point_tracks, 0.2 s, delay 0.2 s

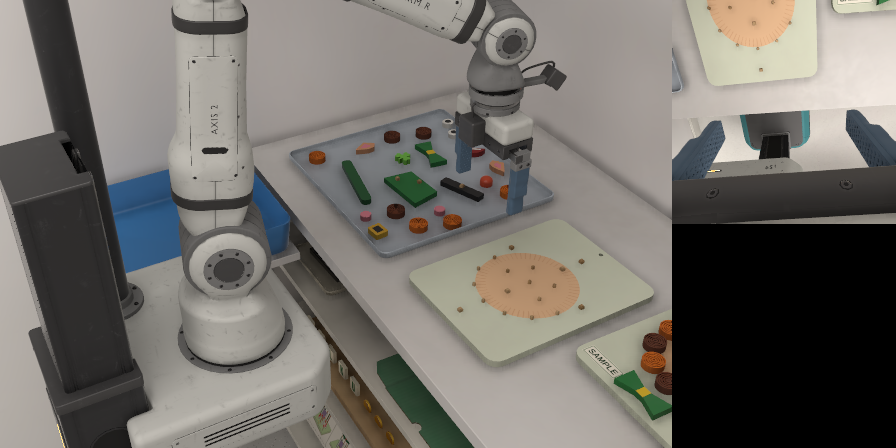R 210 -56 1238, 3 81 58, 46 51 -73, 110. Base. Camera 1808, -3 -81 -58
0: (493.8, 105.2, 1.169)
1: (460.8, 161.1, 1.286)
2: (515.9, 205.7, 1.191)
base: (0.000, 0.000, 0.000)

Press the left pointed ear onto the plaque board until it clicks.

0: (493.4, 105.1, 1.168)
1: (460.6, 161.1, 1.285)
2: (515.8, 205.6, 1.190)
base: (0.019, 0.000, -0.005)
